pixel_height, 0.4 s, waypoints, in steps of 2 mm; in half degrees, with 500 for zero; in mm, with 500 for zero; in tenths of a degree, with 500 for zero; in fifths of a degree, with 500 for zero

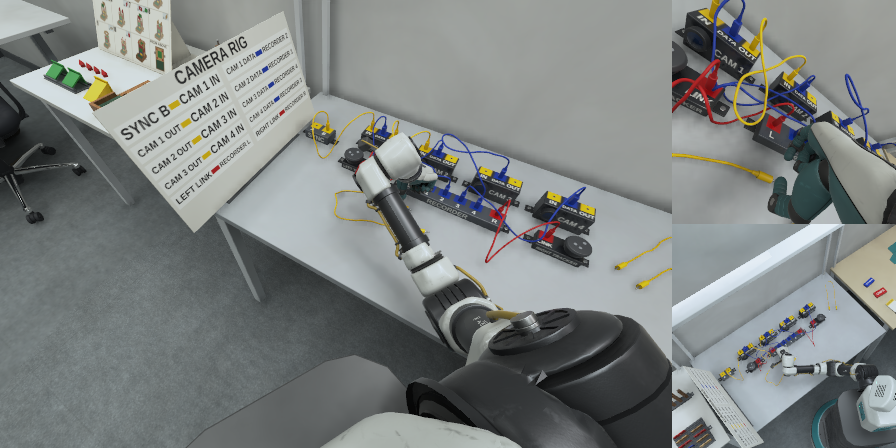R 208 573 531, 7 100 -6, 68 0 73, 13, tips 18 27 106, 18 66 108, 7 43 74, -10 40 66, -21 39 60. Base. Head -29 50. Camera 1402, 2 80 60, 100 -3 0

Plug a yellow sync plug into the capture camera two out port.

R403208388500481500499t500500500i500500500m500500500r500500500l500500500 B500500500
